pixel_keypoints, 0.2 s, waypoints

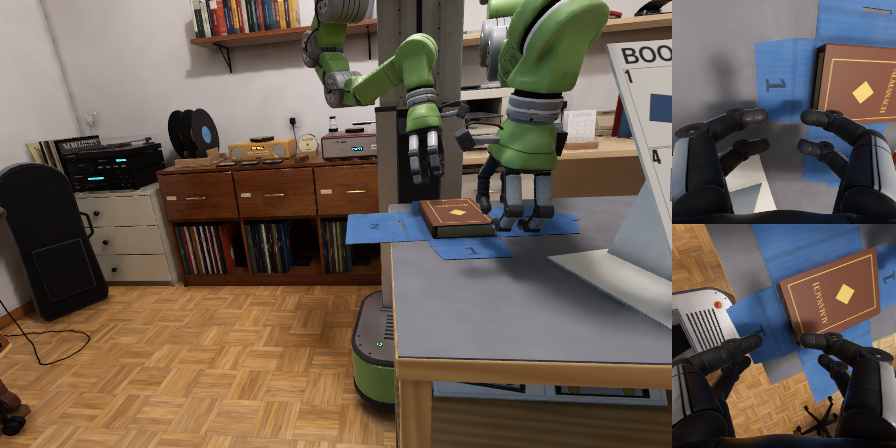R 199 -96 733, 13 99 5, -39 10 -91, 36, tips 18 -29 131, 18 24 130, -18 50 147, -18 -50 147. L 246 -3 514, 0 87 49, 6 -49 87, 31, tips 18 24 131, 18 -23 130, -18 -23 130, -18 23 130. Base. Camera 229, -7 -94 -33

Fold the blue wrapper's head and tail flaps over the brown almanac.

R585352514591436526590436516t500499503i500500499m500489492r500511492 L669404492650505497664537489t500500500i500500500m500500500r500500500 B500500500
